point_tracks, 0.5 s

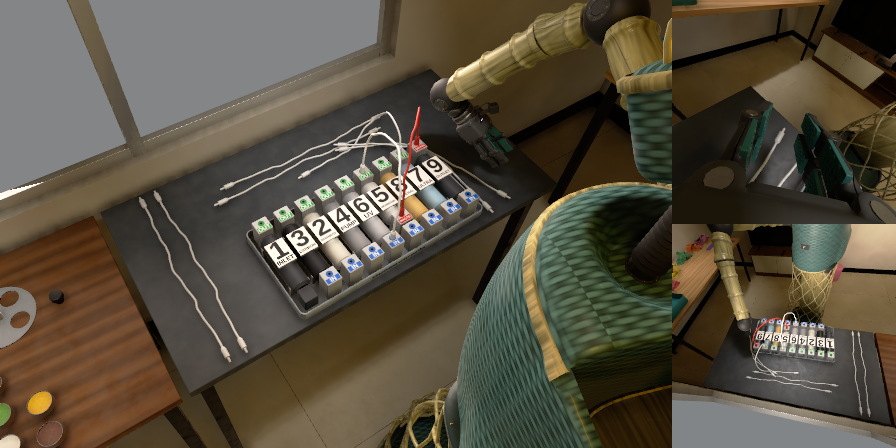R 455 -195 1551, 70 63 32, -42 74 -52, 41. Base. Camera 1295, 2 -58 -82
0: (471.8, 122.8, 1.512)
1: (501.8, 145.3, 1.566)
2: (495.8, 160.1, 1.535)
base: (0.000, 0.000, 0.000)

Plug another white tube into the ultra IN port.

0: (473.5, 145.3, 1.591)
1: (509.2, 167.3, 1.608)
2: (499.0, 181.0, 1.579)
